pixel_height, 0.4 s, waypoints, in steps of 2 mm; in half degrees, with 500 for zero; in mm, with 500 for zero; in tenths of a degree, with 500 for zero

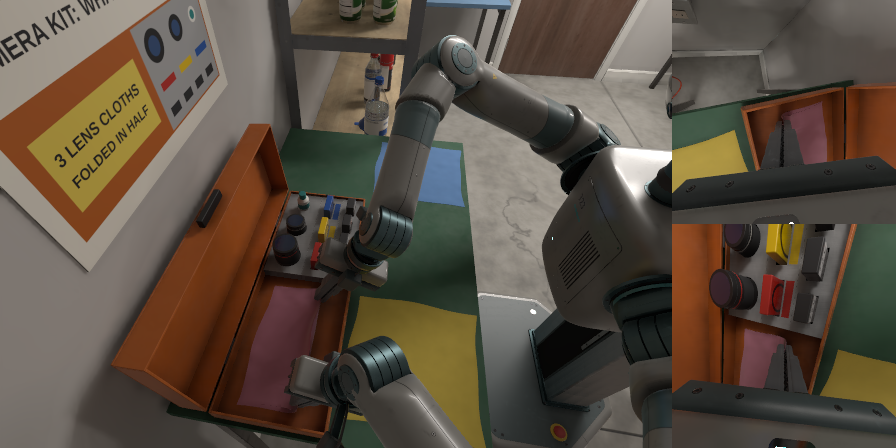R -43 673 372, -45 89 6, 88 45 -14, 3. L -78 673 164, -45 89 10, -88 -46 14, 2. Base. Camera 1503, -1 76 65, 100 2 0

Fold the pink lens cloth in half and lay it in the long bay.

R321293415499500500519 L298397415500500499520 B500500500
